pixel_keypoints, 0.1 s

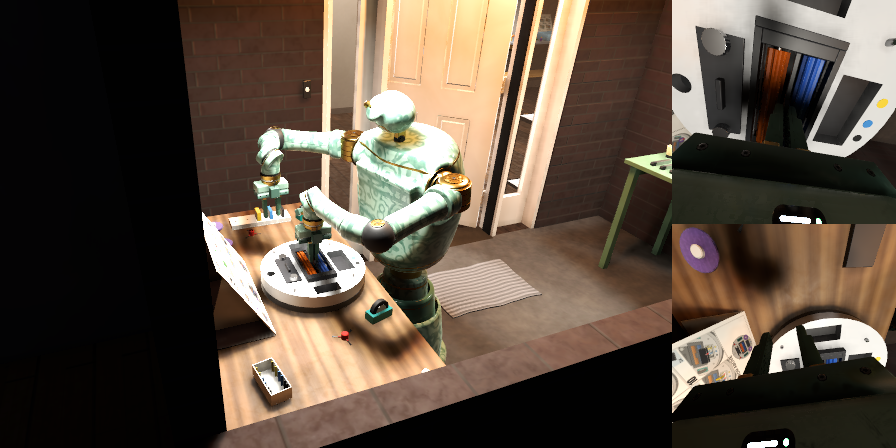R -226 -39 1790, -3 88 48, 90 -19 40, 34. L -76 110 1692, -2 87 49, 93 -16 33, 5. Base. Camera 1022, 3 -87 -49

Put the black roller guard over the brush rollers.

R434435500 L476502501479549500474550502
